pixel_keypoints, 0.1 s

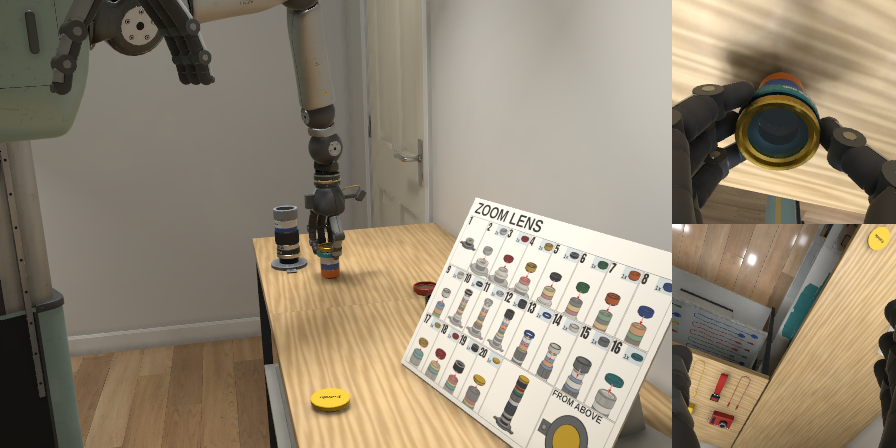R -214 -158 736, 4 97 24, 77 -19 61, 126, tips 0 -75 145, 23 74 147, 0 74 147, -23 74 147. L -14 57 1597, 4 97 24, 39 20 -90, 49, tips 0 30 144, 23 -28 146, 0 -37 147, -23 -29 146. Base. Camera 1363, -5 -97 -24

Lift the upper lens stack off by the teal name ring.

R284116500 L491460500498541505488532496t500475492i500511497m500520496r500512497 B500500500
